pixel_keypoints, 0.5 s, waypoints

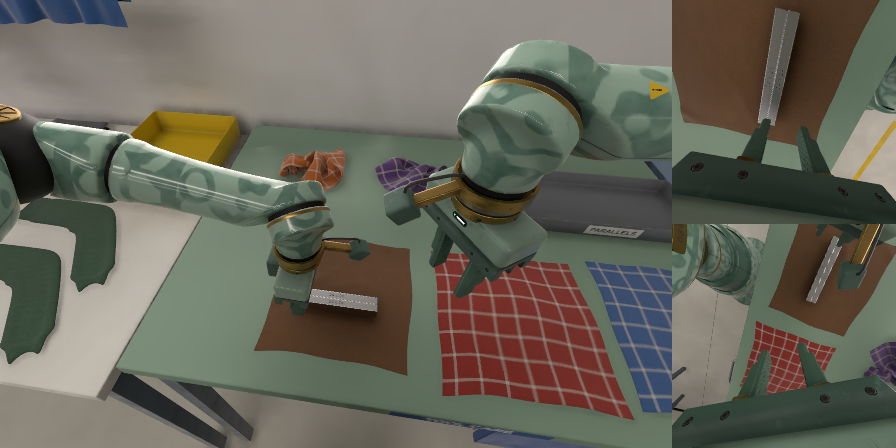R 140 58 386, 1 66 75, -43 -67 61, 38. L -59 123 540, -6 65 76, -15 74 -65, 38. Base. Head 8 48. Camera 1410, 0 -67 -74

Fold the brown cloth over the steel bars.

R575624803561705749563651735 L412593470420674472430625475
